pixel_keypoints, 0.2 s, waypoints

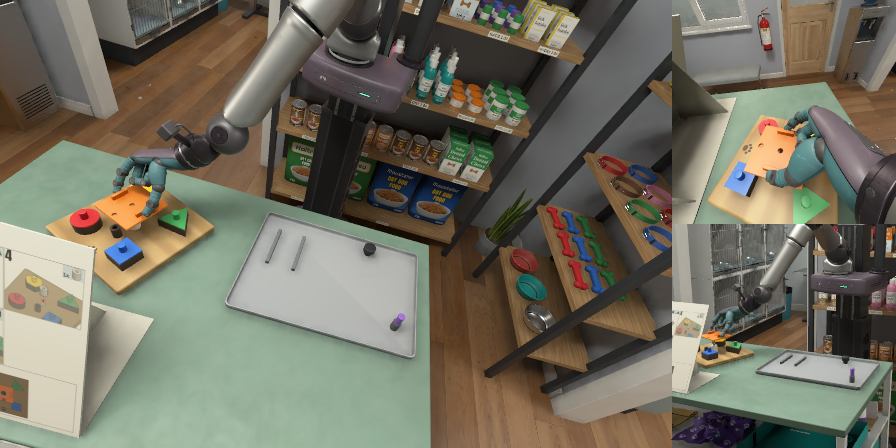R -402 -50 666, -50 86 13, -82 -52 24, 48, tips 15 4 124, 15 89 125, 6 45 62, -10 43 56, -22 42 51. Base. Camera 633, 21 -66 -72

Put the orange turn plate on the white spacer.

R319384506301473509284452505t500516500i501483500m500500500r500500500l501499501 B500500500
